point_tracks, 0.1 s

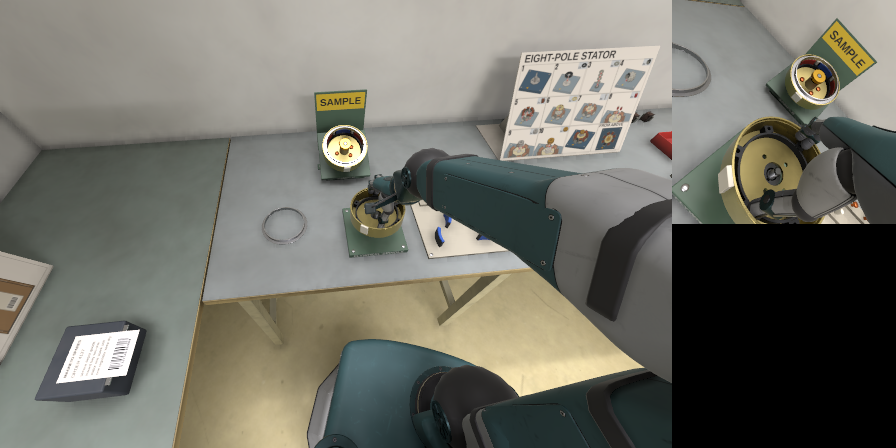R 106 -19 632, 2 66 75, -19 -74 65, 90, tips 25 20 126, 19 126 110, 5 123 112. Base. Head 14 55. Camera 1409, 0 -57 -82
0: (386.9, 174.0, 0.542)
1: (388.0, 232.7, 0.597)
2: (373.8, 198.9, 0.668)
3: (0.025, 0.020, 0.126)
4: (0.019, 0.126, 0.110)
5: (0.005, 0.123, 0.112)
base: (0.000, 0.000, 0.000)
head: (0.244, 0.959)

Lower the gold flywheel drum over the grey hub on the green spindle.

0: (386.9, 173.1, 0.539)
1: (388.3, 233.1, 0.592)
2: (373.3, 197.1, 0.667)
3: (0.032, -0.055, 0.079)
4: (0.029, 0.152, 0.083)
5: (-0.012, 0.155, 0.085)
